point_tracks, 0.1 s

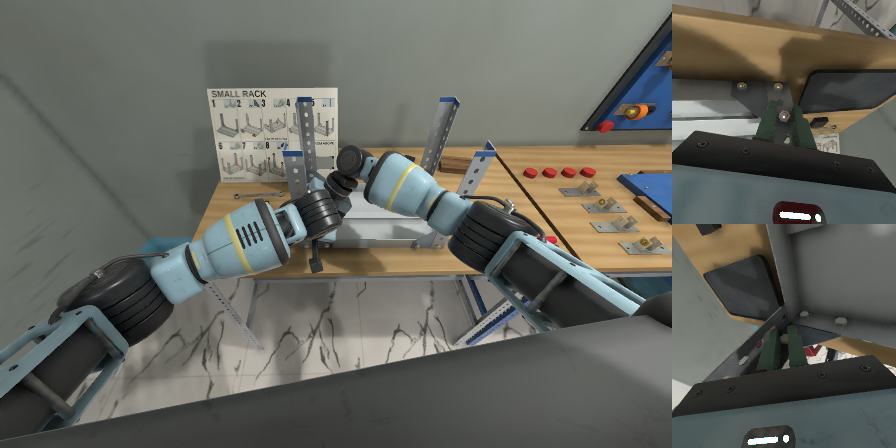R -76 4 657, -59 69 43, 80 40 46, 12. L -79 33 638, -23 24 94, -97 -17 -19, 20. Base. Head -10 49. Camera 577, 0 -66 -75
0: (332.7, 190.8, 0.606)
1: (301.1, 221.9, 0.650)
2: (311.2, 226.7, 0.664)
10: (310.5, 225.1, 0.525)
11: (296.6, 234.6, 0.635)
12: (312.0, 237.1, 0.642)
base: (0.000, 0.000, 0.000)
head: (-0.172, 0.850)

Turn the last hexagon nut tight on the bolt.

0: (332.4, 190.9, 0.605)
1: (302.6, 222.9, 0.652)
2: (309.0, 225.9, 0.661)
10: (291.4, 224.1, 0.524)
11: (294.5, 236.8, 0.641)
12: (313.1, 235.6, 0.637)
head: (-0.175, 0.850)
